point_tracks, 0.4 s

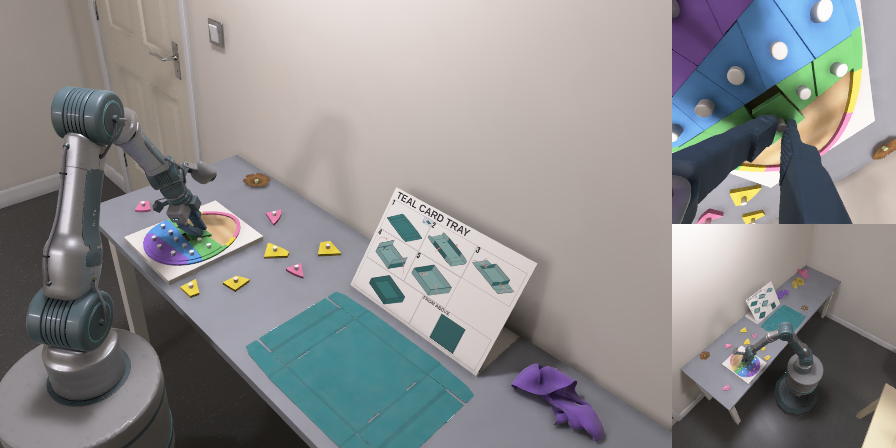R -408 12 1641, 20 59 78, 14 -81 58, 10. Base. Camera 1768, 5 -82 -57
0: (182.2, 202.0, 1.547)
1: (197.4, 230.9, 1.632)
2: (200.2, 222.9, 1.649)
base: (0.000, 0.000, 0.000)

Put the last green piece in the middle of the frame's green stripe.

0: (178.1, 203.8, 1.542)
1: (193.8, 232.3, 1.628)
2: (196.3, 225.2, 1.643)
